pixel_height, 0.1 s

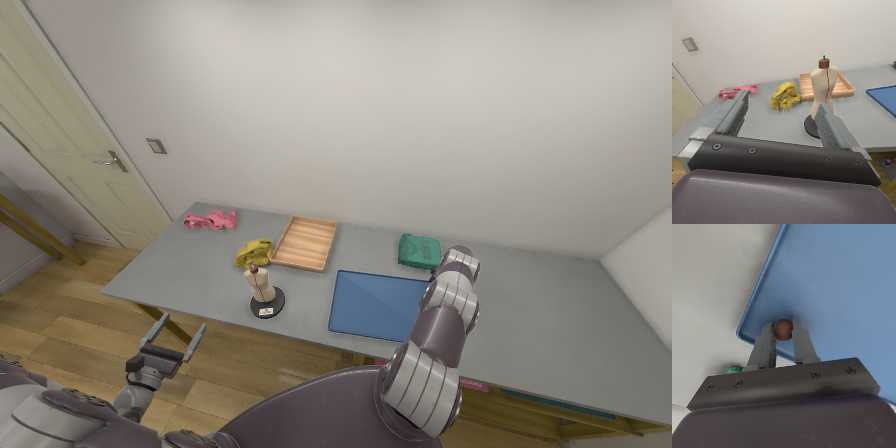R 438 893 523, 0 100 0, -84 0 -54, 26. L -433 649 270, 13 7 99, 92 36 -15, 94. Base. Head -18 43. Camera 916, 0 69 72, 100 0 0

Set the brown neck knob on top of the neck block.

R435287028500500500497 L183323267500500500500
